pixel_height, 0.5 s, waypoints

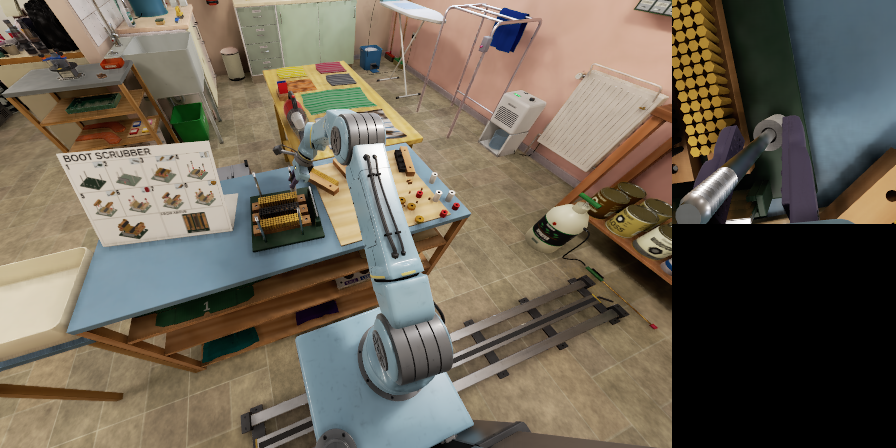R -168 590 684, -53 84 -14, -25 0 97, 29. Base. Head -19 52. Camera 665, 0 78 62, 100 0 0

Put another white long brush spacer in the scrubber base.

R293160161500500500500 B500500500
